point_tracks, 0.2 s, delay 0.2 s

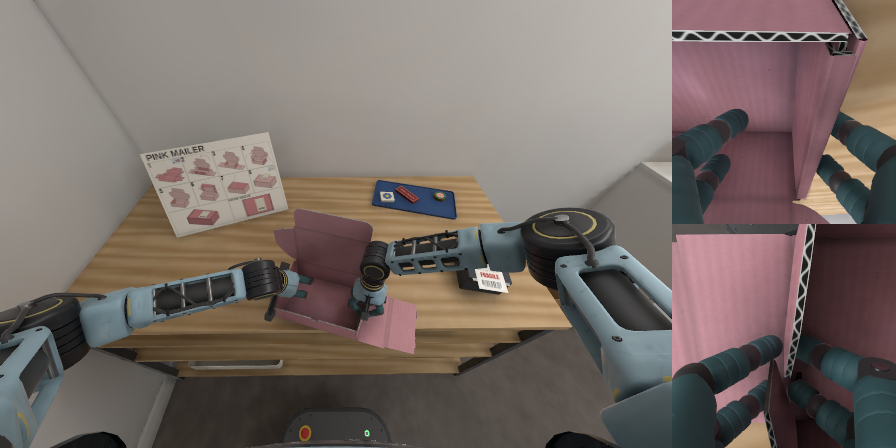R 85 240 677, -2 72 70, -96 -20 17, 4, tips 19 -8 128, 19 11 129, -19 10 128, -19 -12 128. L -126 173 686, 11 27 96, -96 -20 17, 48, tips 19 33 132, 19 -32 131, -19 -48 131, -19 30 131. Base. Head 0 48. Camera 1487, 0 -67 -74
0: (370.1, 283.9, 0.593)
1: (368.8, 307.4, 0.675)
2: (360.7, 305.2, 0.679)
3: (0.019, -0.008, 0.128)
4: (0.019, 0.011, 0.129)
5: (-0.019, 0.010, 0.128)
6: (-0.019, -0.012, 0.128)
10: (277.4, 280.9, 0.571)
11: (280.9, 279.7, 0.692)
12: (302.8, 285.4, 0.680)
13: (0.019, 0.033, 0.132)
14: (0.019, -0.032, 0.131)
15: (-0.019, -0.048, 0.131)
16: (-0.019, 0.030, 0.131)
base: (0.000, 0.000, 0.000)
head: (0.000, 0.837)

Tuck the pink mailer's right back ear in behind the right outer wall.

0: (371.4, 277.8, 0.570)
1: (369.9, 302.9, 0.652)
2: (361.4, 300.7, 0.656)
3: (0.019, -0.009, 0.128)
4: (0.019, 0.012, 0.129)
5: (-0.019, 0.011, 0.128)
6: (-0.019, -0.011, 0.128)
10: (288.9, 270.8, 0.616)
11: (284.9, 287.2, 0.714)
12: (306.1, 293.0, 0.701)
13: (0.019, 0.032, 0.132)
15: (-0.019, -0.033, 0.131)
16: (-0.019, 0.032, 0.131)
